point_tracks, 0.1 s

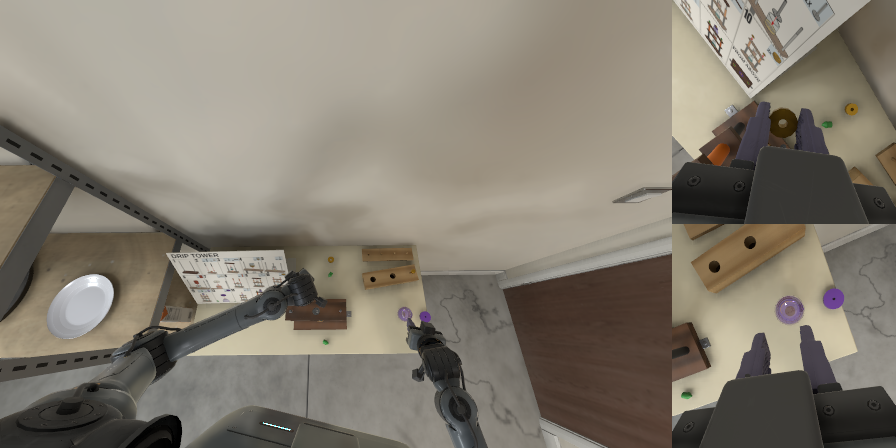R 266 335 743, 8 -1 100, 98 17 -8, 33. L -145 202 796, -26 13 96, 71 -65 28, 29. Base. Head 11 66. Camera 1038, 0 -41 -91
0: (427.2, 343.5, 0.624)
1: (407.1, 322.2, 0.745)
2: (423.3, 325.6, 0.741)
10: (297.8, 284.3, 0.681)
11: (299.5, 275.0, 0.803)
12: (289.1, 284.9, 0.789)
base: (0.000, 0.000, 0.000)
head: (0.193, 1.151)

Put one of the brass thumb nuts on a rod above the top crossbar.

0: (427.1, 343.5, 0.624)
1: (407.1, 322.2, 0.745)
2: (423.3, 325.6, 0.741)
10: (293.3, 294.4, 0.633)
11: (294.2, 285.2, 0.751)
12: (289.0, 289.0, 0.746)
head: (0.191, 1.150)
